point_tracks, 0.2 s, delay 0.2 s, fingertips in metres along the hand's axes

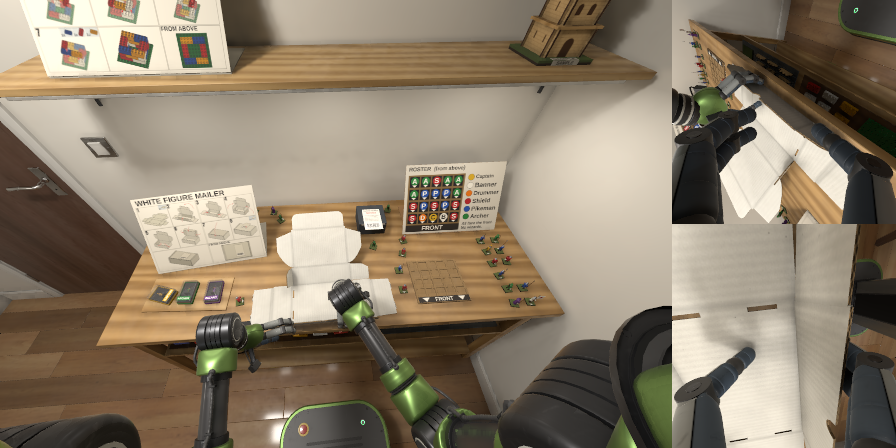R 21 307 881, 1 72 69, 9 69 -72, 62, tips 0 -41 146, 12 38 147, -12 38 146. L -159 321 750, 64 20 75, -68 59 42, 60, tips 0 39 145, 12 -38 147, -12 -38 147. Base. Head -5 50. Camera 895, 0 -65 -76
0: (341.4, 293.1, 0.798)
1: (339.8, 300.8, 0.910)
2: (342.4, 322.9, 0.852)
3 thumb: (0.000, -0.041, 0.146)
4 index: (0.012, 0.038, 0.147)
5 middle: (-0.012, 0.038, 0.146)
10: (244.6, 337.1, 0.661)
11: (273.4, 337.1, 0.767)
12: (289.5, 325.9, 0.733)
13 thumb: (0.000, 0.039, 0.145)
14 index: (0.012, -0.038, 0.147)
15 middle: (-0.012, -0.038, 0.147)
base: (0.000, 0.000, 0.000)
head: (-0.096, 0.869)

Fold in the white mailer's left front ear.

0: (341.6, 294.1, 0.807)
1: (340.1, 302.5, 0.919)
2: (342.8, 325.2, 0.855)
3 thumb: (0.000, -0.045, 0.147)
5 middle: (-0.012, 0.039, 0.147)
10: (248.1, 336.3, 0.713)
11: (275.0, 339.6, 0.814)
12: (289.7, 326.6, 0.785)
